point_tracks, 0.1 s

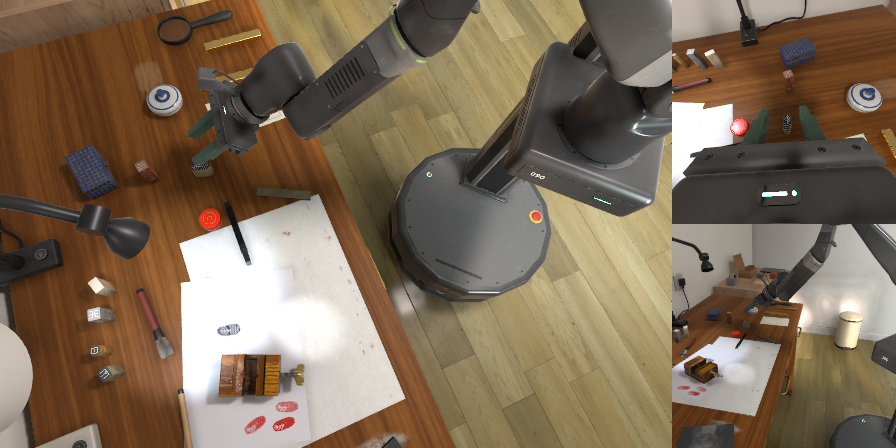R -249 -142 702, -78 37 50, -26 -92 28, 44. Camera 746, 6 -31 -95
0: (241.0, 109.8, 0.642)
1: (200.2, 160.0, 0.693)
2: (194.5, 129.3, 0.711)

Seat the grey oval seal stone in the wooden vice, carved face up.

0: (248.4, 116.0, 0.669)
1: (205.5, 164.0, 0.712)
2: (199.0, 134.4, 0.731)
